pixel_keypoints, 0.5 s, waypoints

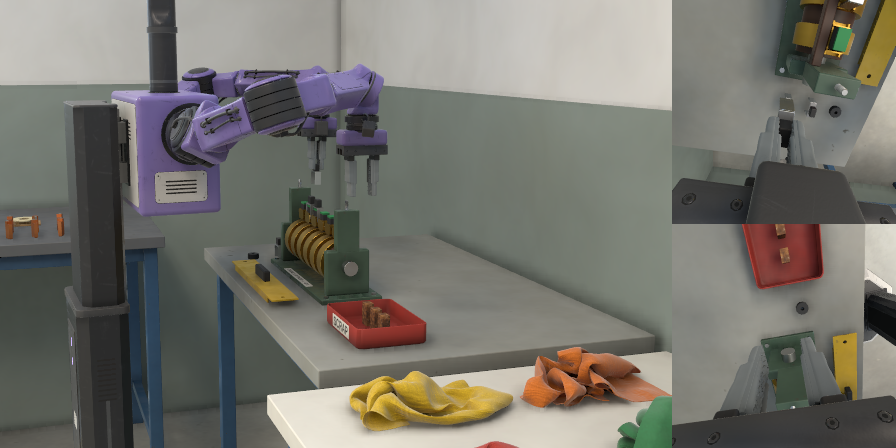R 53 -70 1976, 0 99 17, -95 6 -30, 34. L -51 -154 2513, -3 99 13, -95 1 -31, 12. Base. Camera 1356, 0 -98 -17

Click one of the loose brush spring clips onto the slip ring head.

R525360500539447500511449499 L475325464467396461474397460
